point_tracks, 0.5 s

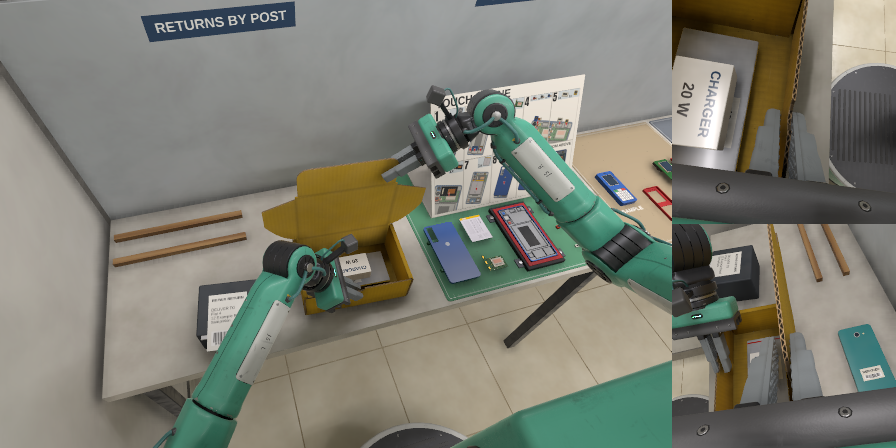R 100 -101 771, -82 46 33, -21 -79 58, 11. L 40 143 838, 58 37 73, 22 79 -57, 8. Base. Camera 1642, 4 -59 -81
0: (443.4, 137.6, 0.731)
1: (389.1, 176.5, 0.762)
2: (384.5, 165.0, 0.780)
10: (319.6, 275.5, 0.751)
11: (355.9, 297.0, 0.830)
12: (352.6, 285.1, 0.846)
base: (0.000, 0.000, 0.000)

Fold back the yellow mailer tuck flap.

0: (443.4, 137.3, 0.731)
1: (388.5, 174.8, 0.764)
2: (385.1, 166.1, 0.778)
10: (320.1, 275.2, 0.751)
11: (356.0, 296.1, 0.831)
12: (353.1, 285.5, 0.845)
